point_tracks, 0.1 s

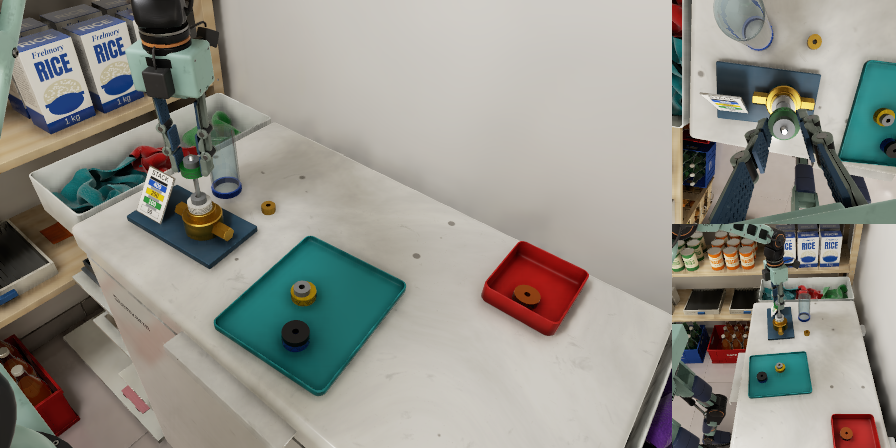R -227 -102 780, -2 75 66, 98 15 -15, 36. Base. Camera 605, 3 -75 -66
0: (175.4, 86.7, 0.701)
1: (173.8, 155.7, 0.784)
2: (206.9, 160.4, 0.776)
base: (0.000, 0.000, 0.000)

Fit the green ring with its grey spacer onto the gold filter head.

0: (176.9, 94.3, 0.709)
1: (177.9, 162.1, 0.791)
2: (205.2, 166.1, 0.784)
